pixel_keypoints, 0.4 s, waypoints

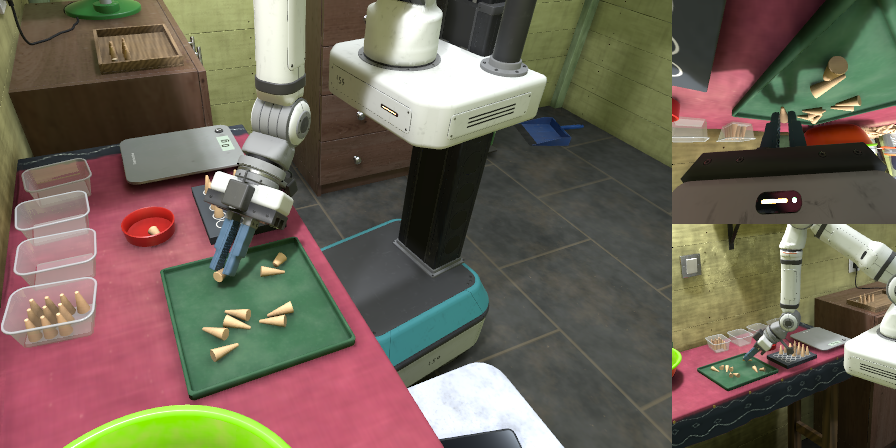R -155 57 673, -34 93 -10, 90 30 -31, 11. Base. Camera 506, 4 -78 -62

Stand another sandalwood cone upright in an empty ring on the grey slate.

R407405485384527514403532527 B500500500
